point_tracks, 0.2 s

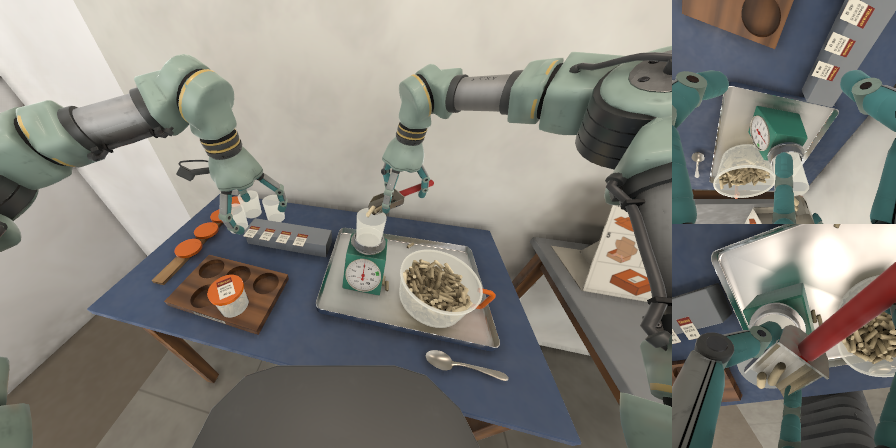R 150 -84 595, -5 67 74, 49 66 -56, 88, tips 0 -11 147, 67 40 145, -53 42 145. L -180 -31 501, 7 65 76, -60 -58 55, 96, tips 0 56 146, 48 -28 146, -49 -28 146. Base. Head 0 40. Camera 1369, 0 -76 -65
0: (404.2, 150.3, 0.506)
1: (379.2, 180.0, 0.625)
2: (405.3, 203.9, 0.564)
3: (0.000, -0.011, 0.147)
4: (0.067, 0.040, 0.145)
5: (-0.053, 0.042, 0.145)
10: (232.0, 163.6, 0.409)
11: (244.6, 195.9, 0.532)
12: (265.6, 224.4, 0.469)
13: (0.000, 0.056, 0.146)
14: (0.048, -0.028, 0.146)
15: (-0.049, -0.028, 0.146)
base: (0.000, 0.000, 0.000)
head: (0.000, 0.699)

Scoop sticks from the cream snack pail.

0: (387.3, 150.0, 0.489)
1: (378.3, 178.7, 0.612)
2: (402.6, 197.3, 0.556)
3: (0.000, 0.012, 0.133)
4: (0.066, 0.031, 0.146)
5: (-0.048, 0.021, 0.147)
10: (231.8, 163.7, 0.410)
11: (244.5, 195.9, 0.533)
12: (265.5, 224.5, 0.469)
13: (0.000, 0.057, 0.146)
head: (0.001, 0.699)
